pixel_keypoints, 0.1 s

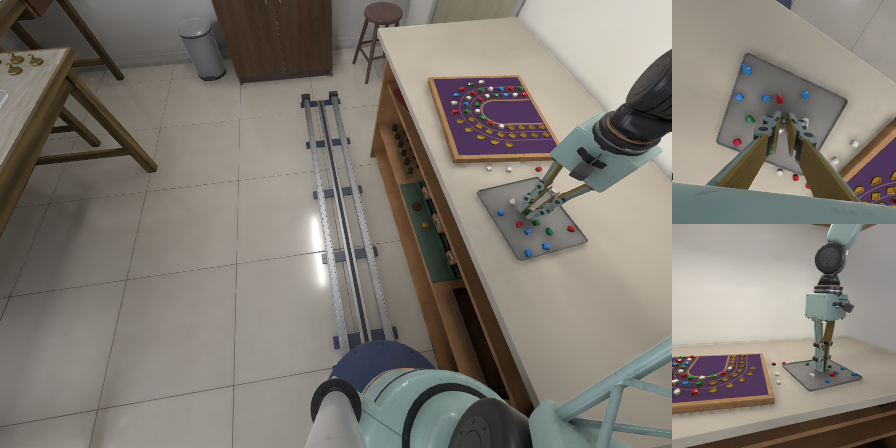R 510 -42 686, 1 47 88, -51 -76 41, 12. Base. Camera 625, 0 -47 -88

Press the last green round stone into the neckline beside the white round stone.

R733413491700463495694455489 B500500500
